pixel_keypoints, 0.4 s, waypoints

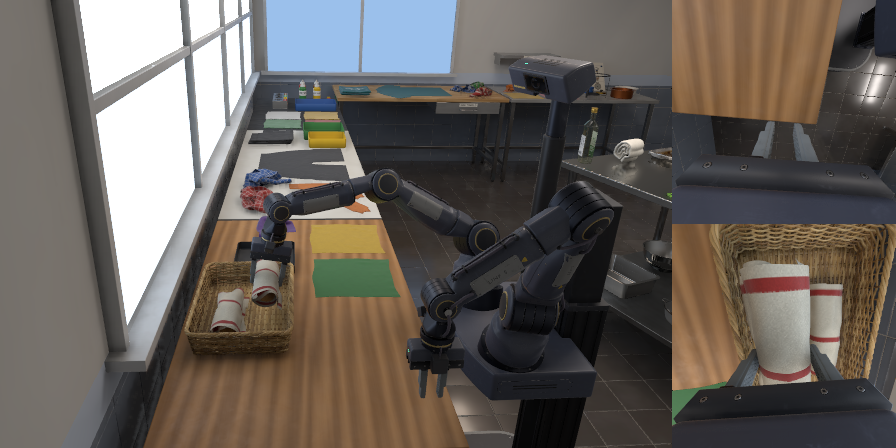R -198 160 1585, -18 91 37, -98 -14 -14, 69. L 202 355 1181, -2 92 39, 100 -1 8, 26. Base. Camera 905, 2 -92 -39

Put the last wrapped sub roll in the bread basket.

R427539514434596513407592514 L598676500 B500500500
